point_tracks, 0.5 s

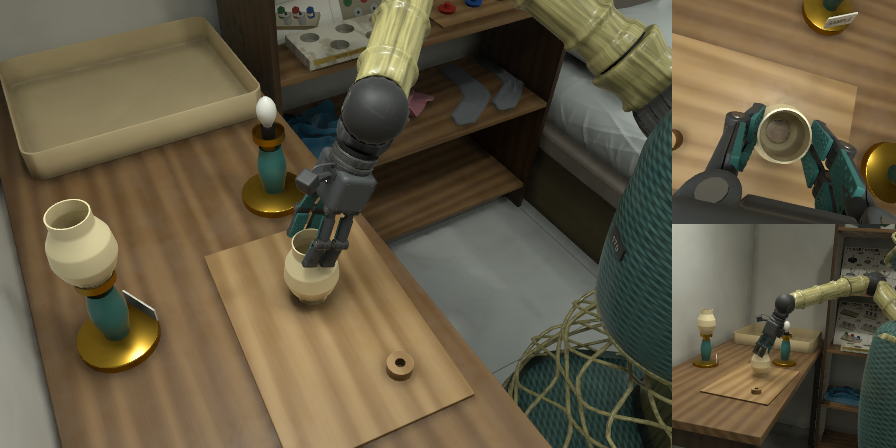R -35 27 920, -37 76 54, -39 -65 65, 54. Base. Camera 1597, 0 -71 -70
0: (342.1, 177.7, 0.855)
1: (321.1, 258.3, 0.896)
2: (303.2, 225.1, 0.944)
base: (0.000, 0.000, 0.000)

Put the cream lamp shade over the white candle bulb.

0: (342.0, 172.1, 0.849)
1: (319.9, 252.2, 0.891)
2: (303.6, 221.6, 0.936)
